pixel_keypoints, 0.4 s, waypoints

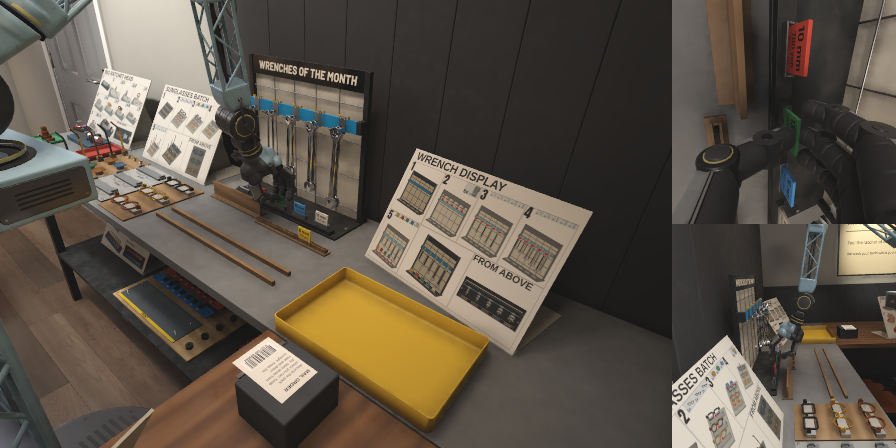R -180 -78 1226, 24 64 73, 60 -69 41, 0, tips 0 0 170, 30 27 179, 0 22 180, -30 27 179. Camera 1437, 3 -88 -48

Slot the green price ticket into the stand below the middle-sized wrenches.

R424415500435465498443453503t500487506i500500500m500504500r500500500
